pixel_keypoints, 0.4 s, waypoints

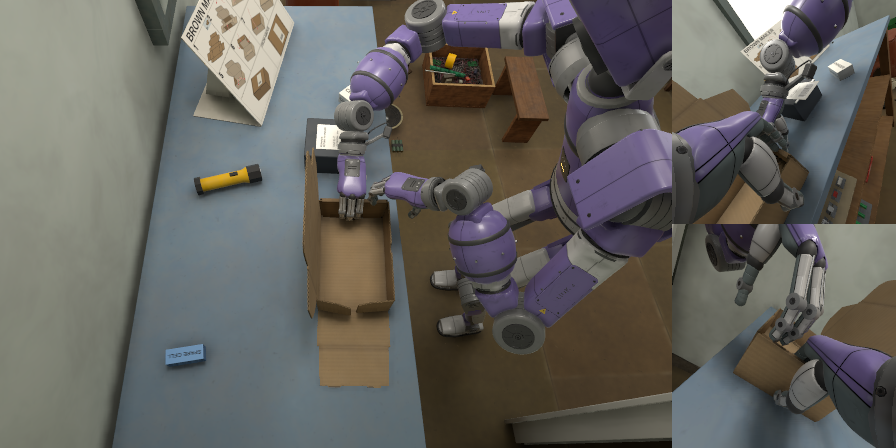R 44 -32 1058, -5 69 73, -2 73 -69, 9, tips 16 37 123, 21 61 125, 4 61 126, -12 61 122. L 135 -46 990, -12 41 90, 83 54 -13, 71, tips 15 -5 125, 21 -89 126, 2 -93 129, -13 -90 121. Base. Camera 948, 4 -46 -89

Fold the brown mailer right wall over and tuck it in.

R521421500517474498517483502t499501500i500500501r500500500 L562443448566504448536466458t500501500i500500500m502503497r500500500 B500500500
